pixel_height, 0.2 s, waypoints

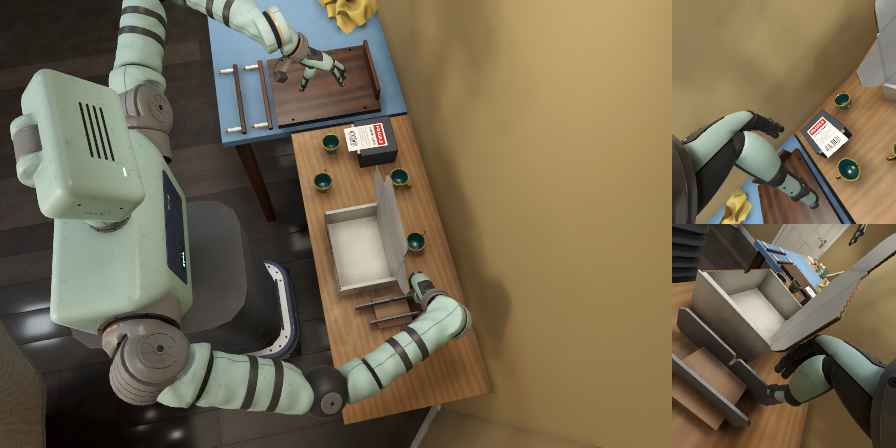R 195 1036 206, 0 100 -1, -21 1 98, 19, tips 13 24 105, 18 54 106, 4 55 105. L -35 839 678, 0 100 0, -98 0 -19, 81, tips 13 10 103, 18 -89 104, 3 -90 105. Base. Camera 1127, 0 94 35, 100 0 0

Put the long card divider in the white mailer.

R413292081500501500499t500500500i500500500m500500500 L321084288500500500500 B500500500
